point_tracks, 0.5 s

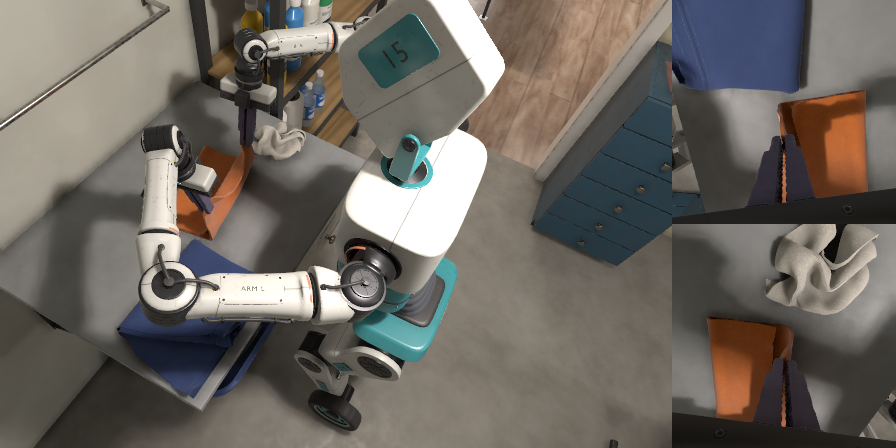R -238 -222 1208, -17 70 69, 94 32 -9, 5. L -309 -41 1080, 5 43 90, -94 -28 19, 5. Base. Camera 1201, 12 -54 -83
0: (247.1, 99.3, 1.125)
1: (241.0, 138.0, 1.209)
2: (249.7, 140.9, 1.207)
10: (187.5, 179.7, 0.972)
11: (200.1, 204.4, 1.082)
12: (209.6, 207.2, 1.078)
base: (0.000, 0.000, 0.000)

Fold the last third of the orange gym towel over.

0: (234.7, 98.0, 1.144)
1: (228.6, 136.8, 1.226)
2: (236.5, 140.7, 1.219)
10: (169.6, 180.3, 0.983)
11: (185.7, 203.6, 1.095)
12: (196.2, 204.6, 1.091)
